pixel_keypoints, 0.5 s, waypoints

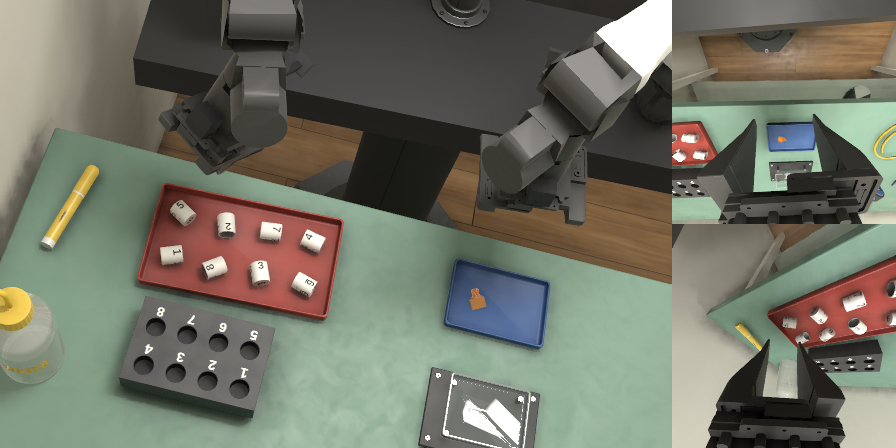R -149 -84 1155, -52 58 63, 65 74 -14, 37. L 227 -61 1187, -11 48 87, 99 16 4, 75. Camera 1120, 14 -43 -89

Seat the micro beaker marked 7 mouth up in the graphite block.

R499373522421419511438480505 L708344500
